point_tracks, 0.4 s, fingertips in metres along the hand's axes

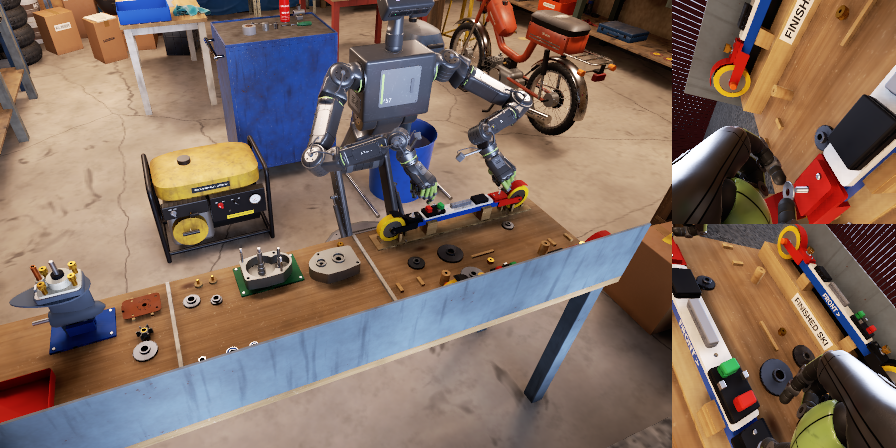R 290 -89 1583, -2 76 65, 81 39 -44, 23, tips 15 21 124, 15 73 125, 6 43 74, -10 40 66, -21 39 59. L 608 -130 1714, 38 60 70, -37 -59 71, 6, tips 17 -31 107, 18 -61 108, 6 -44 66, -10 -42 58, -22 -41 53. Base. Camera 1089, 1 -77 -64
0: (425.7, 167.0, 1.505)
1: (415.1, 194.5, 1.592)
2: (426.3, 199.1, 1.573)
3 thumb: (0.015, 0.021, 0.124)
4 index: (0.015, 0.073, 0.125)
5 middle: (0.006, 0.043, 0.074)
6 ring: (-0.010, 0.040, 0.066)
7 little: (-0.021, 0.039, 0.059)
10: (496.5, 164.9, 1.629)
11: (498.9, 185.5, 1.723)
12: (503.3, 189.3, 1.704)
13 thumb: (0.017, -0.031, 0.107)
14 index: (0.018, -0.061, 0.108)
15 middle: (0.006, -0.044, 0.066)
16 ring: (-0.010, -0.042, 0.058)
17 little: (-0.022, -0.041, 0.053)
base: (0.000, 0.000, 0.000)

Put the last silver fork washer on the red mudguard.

0: (415.8, 162.8, 1.508)
1: (405.1, 192.2, 1.587)
2: (417.6, 193.5, 1.582)
3 thumb: (0.015, 0.022, 0.124)
4 index: (0.015, 0.074, 0.125)
7 little: (-0.022, 0.039, 0.059)
10: (496.6, 164.8, 1.629)
11: (499.2, 185.7, 1.722)
12: (503.1, 189.1, 1.705)
13 thumb: (0.017, -0.032, 0.106)
14 index: (0.019, -0.057, 0.107)
15 middle: (0.006, -0.044, 0.068)
16 ring: (-0.010, -0.042, 0.060)
17 little: (-0.022, -0.040, 0.054)
